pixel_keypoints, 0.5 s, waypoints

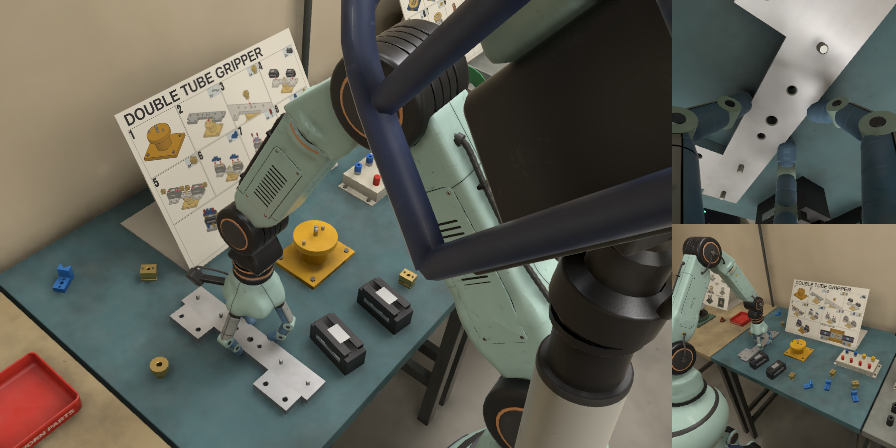R -132 177 1072, -8 72 68, 63 -50 60, 47, tips 0 -38 147, 23 17 145, -23 16 145. Base. Camera 889, 8 -72 -69

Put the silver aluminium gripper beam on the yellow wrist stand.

R419540463411636468429606463t500518495i491491495m510490495 B500500500
